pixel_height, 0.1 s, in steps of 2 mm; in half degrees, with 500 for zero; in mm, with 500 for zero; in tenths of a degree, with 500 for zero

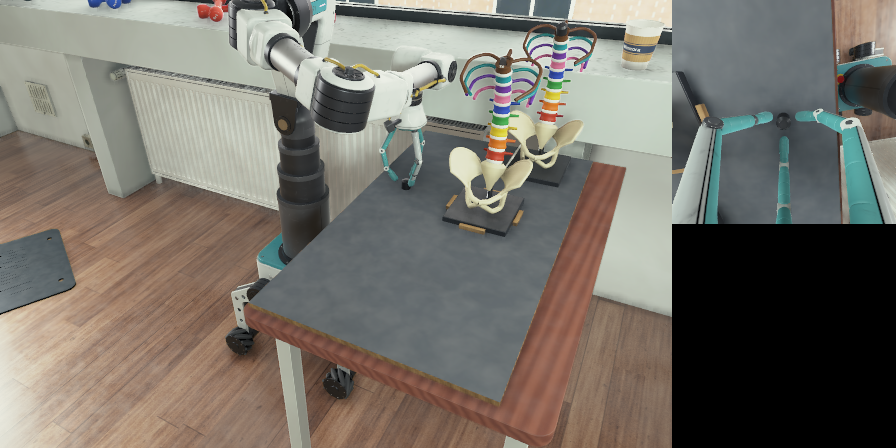R 155 667 1210, 0 100 0, -33 0 94, 40, tips 0 -26 199, 23 13 200, -23 13 199. Base. Camera 1451, -2 55 83, 100 4 0

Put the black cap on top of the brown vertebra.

R405180386500500500499t500501500i500500500m500500500 B500500500
